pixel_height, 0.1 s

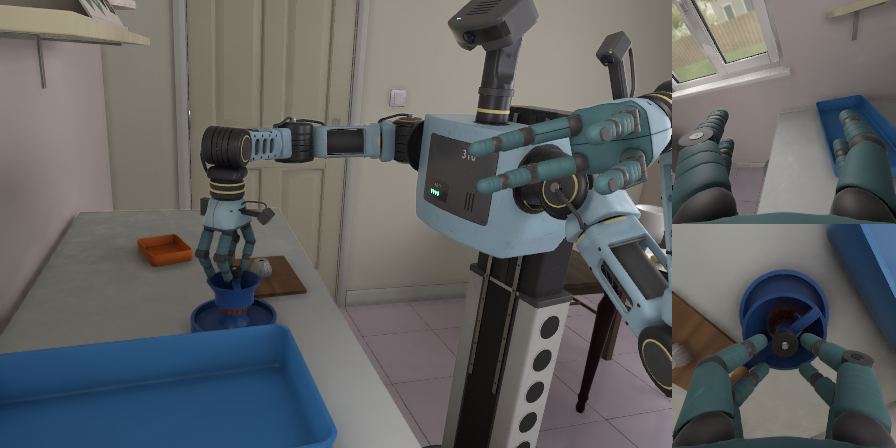R -174 370 829, 0 100 0, -38 0 -92, 33, tips 18 -25 130, 19 25 131, -19 25 131, -19 -25 131. L 178 71 417, -87 22 -43, -37 26 89, 112, tips 19 66 131, 19 -66 131, -19 -66 131, -19 66 131. Base. Camera 495, 2 31 95, 100 -7 0

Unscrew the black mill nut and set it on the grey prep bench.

R231265125500572500501t500500500i500500500m500501500r500500500 L537162423 B500500500
